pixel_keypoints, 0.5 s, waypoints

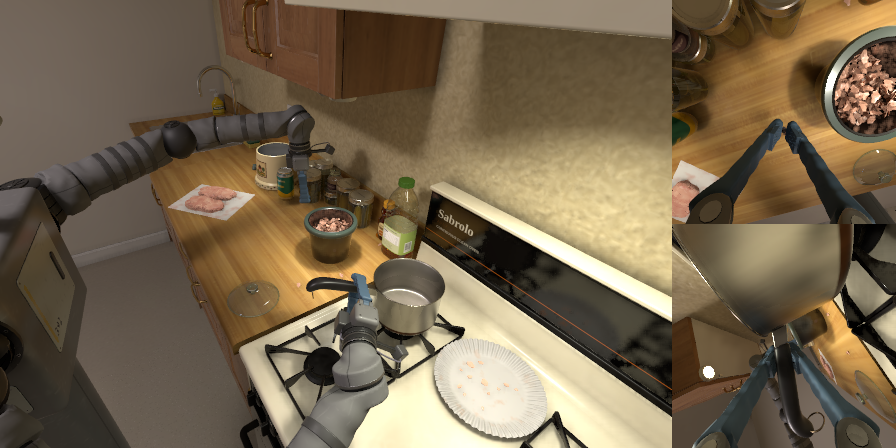R 47 136 803, 3 -49 87, -32 82 47, 10. L -102 -86 1163, 3 83 55, 7 55 -83, 6. Camera 704, 2 -84 -55

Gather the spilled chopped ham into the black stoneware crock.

R521644499521582502518592496 L477412422482471422482462431
